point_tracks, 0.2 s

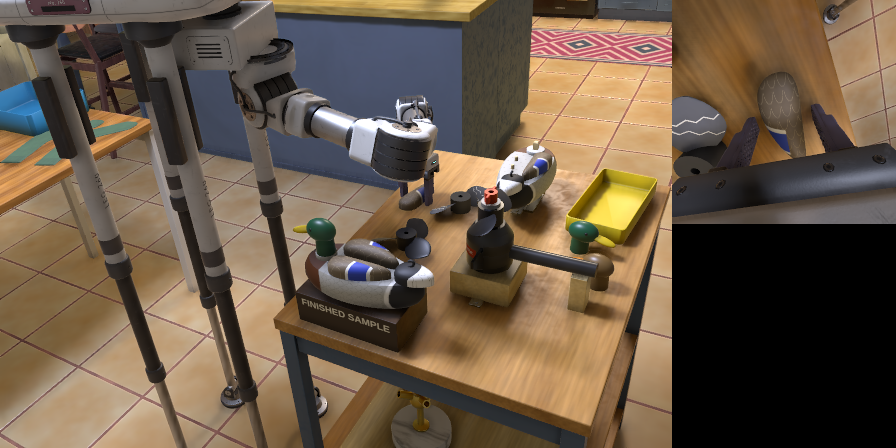R 196 -69 1571, 11 84 54, -72 -30 62, 64. Base. Camera 1635, -11 -84 -53
0: (413.0, 150.8, 1.507)
1: (429.3, 199.7, 1.545)
2: (401.7, 190.2, 1.597)
base: (0.000, 0.000, 0.000)

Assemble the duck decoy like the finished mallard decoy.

0: (412.9, 150.8, 1.507)
1: (422.6, 197.4, 1.557)
2: (408.1, 192.4, 1.585)
